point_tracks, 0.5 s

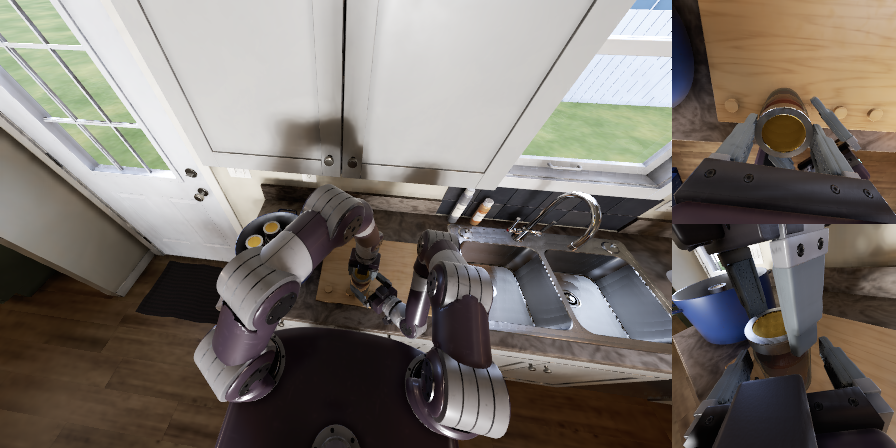R 105 214 840, -59 -44 68, 79 -48 38, 94. L 95 179 815, 0 62 79, 97 19 -15, 71. Base. Camera 906, 0 -62 -78
0: (386.8, 301.5, 0.759)
1: (351.3, 288.9, 0.819)
2: (373.9, 271.5, 0.862)
10: (364.4, 255.4, 0.721)
11: (373.4, 274.9, 0.809)
12: (348.8, 269.2, 0.822)
base: (0.000, 0.000, 0.000)

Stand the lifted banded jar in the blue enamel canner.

0: (393.2, 305.4, 0.733)
1: (356.0, 292.2, 0.792)
2: (379.0, 273.9, 0.836)
10: (353.0, 237.8, 0.688)
11: (361.1, 257.4, 0.782)
12: (340.9, 257.0, 0.783)
